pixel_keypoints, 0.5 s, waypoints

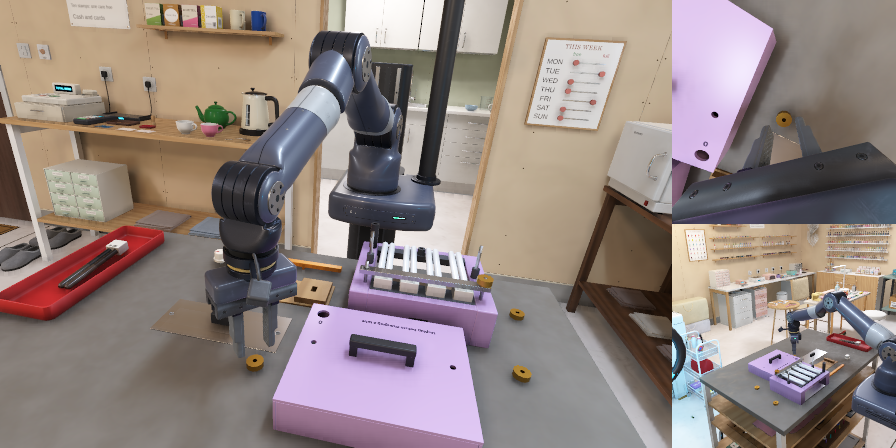R -117 167 539, -6 92 40, -83 18 -53, 34. Base. Camera 1290, 6 -92 -39

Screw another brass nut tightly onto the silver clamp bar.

R417596526
